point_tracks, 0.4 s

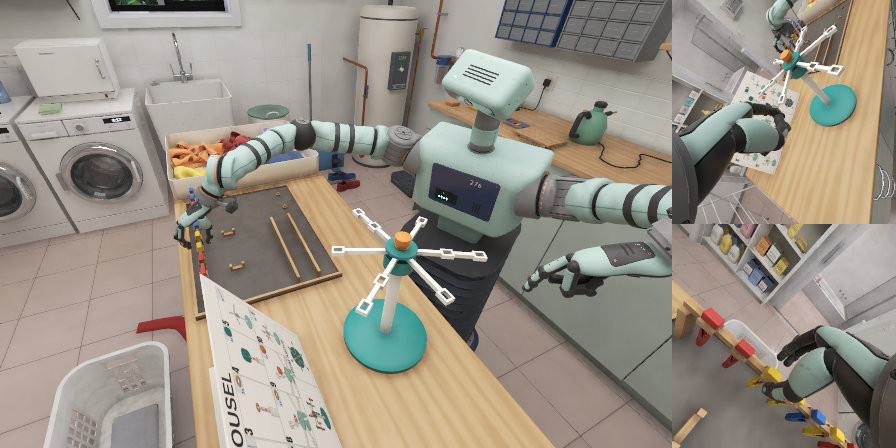R -354 47 817, -2 80 60, -92 22 -33, 34, tips 13 16 104, 17 62 105, 4 63 105. L 323 105 437, -2 81 59, 97 15 -17, 0, tips 28 -65 79, 24 -92 102, 4 -34 54. Base. Camera 647, 2 -80 -60
0: (184.8, 202.1, 0.745)
1: (208.2, 238.7, 0.826)
2: (185.7, 243.9, 0.808)
3: (0.013, 0.016, 0.104)
4: (0.017, 0.062, 0.105)
5: (0.004, 0.063, 0.105)
10: (619.1, 230.2, 0.365)
11: (578.8, 301.0, 0.435)
12: (562.8, 298.2, 0.438)
13: (0.028, -0.065, 0.079)
14: (0.024, -0.092, 0.102)
15: (0.004, -0.034, 0.054)
base: (0.000, 0.000, 0.000)

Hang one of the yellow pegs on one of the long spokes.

0: (186.0, 205.8, 0.751)
1: (206.6, 242.3, 0.830)
2: (189.2, 246.3, 0.816)
3: (0.012, 0.022, 0.104)
4: (0.017, 0.055, 0.105)
5: (0.004, 0.057, 0.105)
10: (618.9, 230.1, 0.366)
11: (578.7, 300.9, 0.435)
12: (562.7, 298.1, 0.438)
13: (0.028, -0.065, 0.080)
15: (0.004, -0.033, 0.055)
